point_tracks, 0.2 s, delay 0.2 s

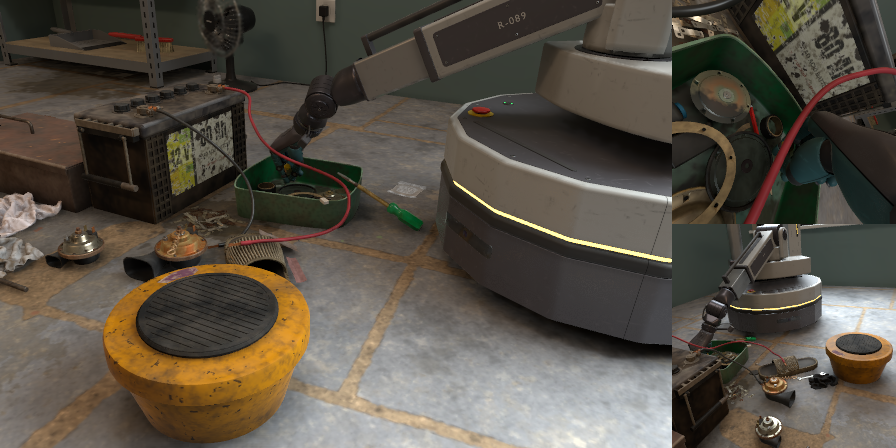R -99 -111 1267, 16 75 64, -91 -13 39, 0, tips 17 50 120, 27 60 122, 4 34 114, -8 30 67, -18 31 60. Camera 517, 3 -89 -45
0: (280.4, 130.5, 1.190)
1: (296.0, 175.5, 1.263)
2: (288.4, 174.6, 1.271)
3: (0.017, 0.050, 0.120)
4: (0.027, 0.060, 0.122)
5: (0.004, 0.034, 0.114)
6: (-0.008, 0.030, 0.067)
7: (-0.018, 0.031, 0.060)

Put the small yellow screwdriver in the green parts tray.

0: (280.5, 132.9, 1.193)
1: (296.0, 177.7, 1.265)
2: (288.5, 176.8, 1.273)
3: (0.015, 0.051, 0.119)
4: (0.023, 0.049, 0.119)
5: (0.005, 0.044, 0.120)
6: (-0.008, 0.030, 0.068)
7: (-0.017, 0.032, 0.062)
